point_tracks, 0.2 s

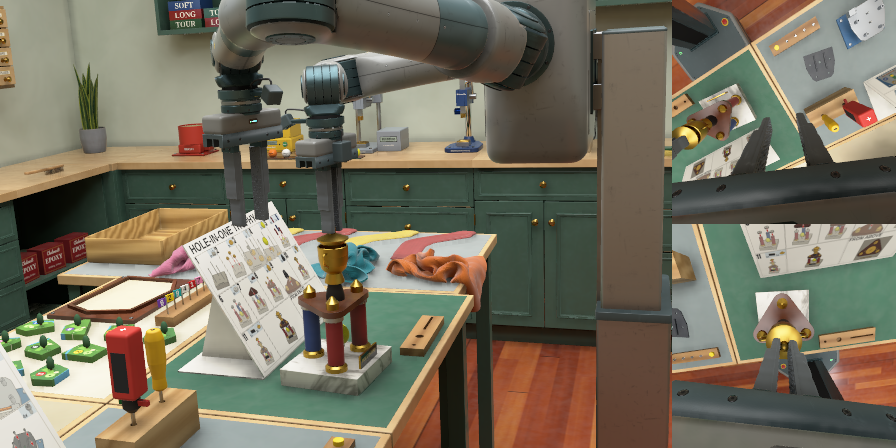R -7 3 1560, 6 97 22, 59 -21 78, 13. L -138 -14 1345, 6 97 22, -65 20 -73, 39. Base. Camera 642, -6 -97 -22
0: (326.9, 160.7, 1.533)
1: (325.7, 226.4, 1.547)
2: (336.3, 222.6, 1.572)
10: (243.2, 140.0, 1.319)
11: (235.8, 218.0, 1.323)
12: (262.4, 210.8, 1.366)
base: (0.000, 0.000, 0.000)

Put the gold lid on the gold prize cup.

0: (327.1, 163.9, 1.534)
1: (328.0, 228.8, 1.553)
2: (334.4, 226.5, 1.568)
10: (243.2, 140.0, 1.318)
11: (235.8, 218.1, 1.323)
12: (262.4, 210.9, 1.366)
